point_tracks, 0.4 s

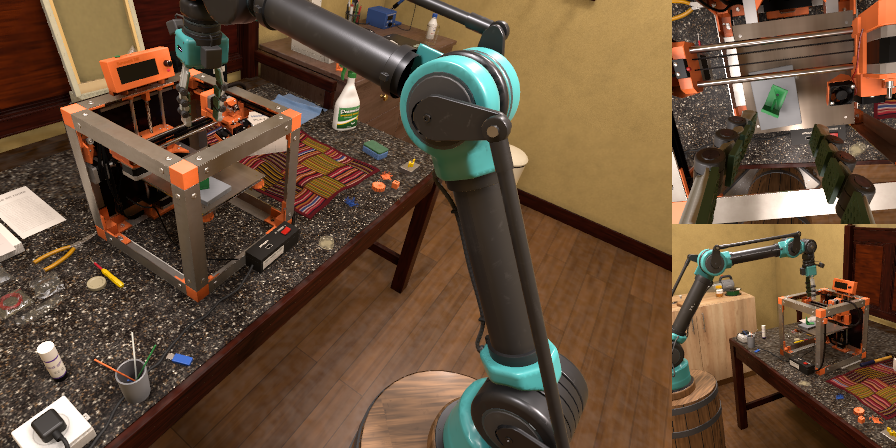R -273 -226 870, -21 72 66, 77 -29 56, 54. Camera 778, 12 -77 -63
0: (201.3, 54.6, 0.790)
1: (183.8, 115.2, 0.849)
2: (218.2, 109.8, 0.890)

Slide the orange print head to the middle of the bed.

0: (222.4, 27.0, 0.832)
1: (201.1, 84.7, 0.890)
2: (228.4, 77.7, 0.940)
